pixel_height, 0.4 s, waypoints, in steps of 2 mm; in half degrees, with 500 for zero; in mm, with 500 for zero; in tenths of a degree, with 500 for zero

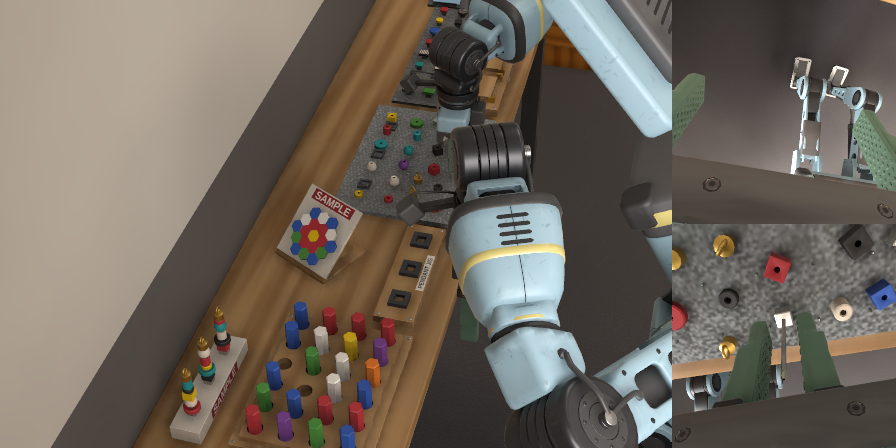R 144 1172 1494, 0 100 0, 25 0 97, 21. L 124 947 944, 0 100 0, 30 0 95, 110. Base. Camera 2040, -3 66 75, 100 5 0

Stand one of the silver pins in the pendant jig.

R455158434500499500479 L479294546 B500500500
